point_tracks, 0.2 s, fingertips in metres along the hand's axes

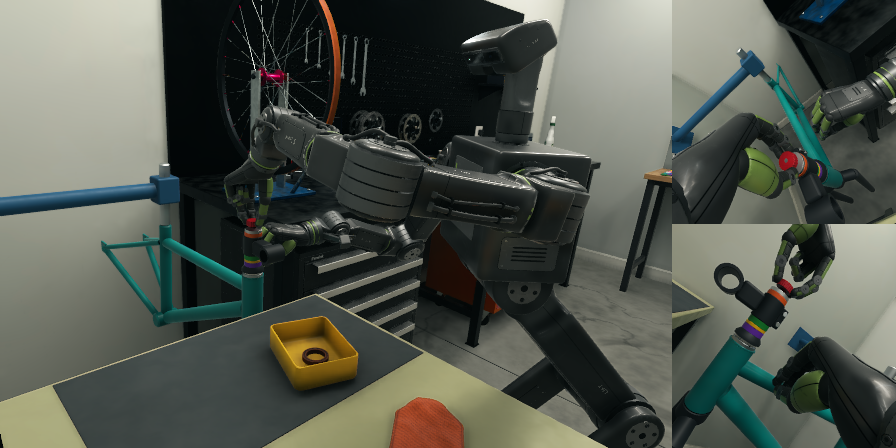R -181 90 1053, -65 74 -18, -55 -62 -56, 0, tips 14 41 124, 21 51 126, 4 50 125, -12 51 122, -28 53 109. L -167 -9 930, -7 96 28, 66 25 -70, 19, tips 16 -31 124, 24 -64 125, 6 -64 125, -10 -42 56, -22 -42 51. Base. Camera 414, 6 -96 -28
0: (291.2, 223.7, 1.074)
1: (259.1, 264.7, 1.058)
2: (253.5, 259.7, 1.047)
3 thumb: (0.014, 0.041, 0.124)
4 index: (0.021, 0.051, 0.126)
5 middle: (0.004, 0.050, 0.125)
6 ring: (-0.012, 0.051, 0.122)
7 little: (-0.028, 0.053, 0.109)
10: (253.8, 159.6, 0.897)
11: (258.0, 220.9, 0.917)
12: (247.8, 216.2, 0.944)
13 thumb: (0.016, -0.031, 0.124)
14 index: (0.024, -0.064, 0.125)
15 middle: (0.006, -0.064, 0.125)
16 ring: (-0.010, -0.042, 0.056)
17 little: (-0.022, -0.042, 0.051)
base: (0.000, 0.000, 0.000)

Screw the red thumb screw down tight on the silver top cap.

3 thumb: (0.015, 0.044, 0.123)
4 index: (0.021, 0.048, 0.125)
5 middle: (0.004, 0.049, 0.125)
7 little: (-0.028, 0.054, 0.109)
10: (253.3, 159.2, 0.896)
11: (253.3, 219.8, 0.919)
12: (251.4, 216.5, 0.941)
13 thumb: (0.016, -0.051, 0.117)
14 index: (0.022, -0.055, 0.122)
15 middle: (0.005, -0.056, 0.121)
16 ring: (-0.011, -0.042, 0.056)
17 little: (-0.021, -0.042, 0.051)
